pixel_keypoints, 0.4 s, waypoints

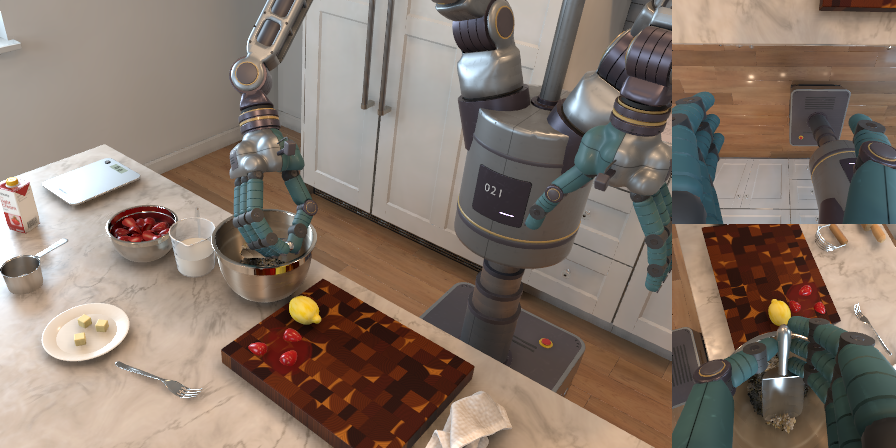R -110 39 1254, 19 98 -4, -84 14 -52, 14, tips 0 -23 232, 37 18 234, 0 19 235, -37 16 234. L 479 33 1125, -4 83 56, -77 -38 51, 202, tips 0 120 232, 37 -117 234, 0 -117 234, -37 -117 234. Camera 900, 5 -83 -56

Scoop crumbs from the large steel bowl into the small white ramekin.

R454423436464511458456514463t500528487i500485494m500482493r500486494 L776441500701491500819564500
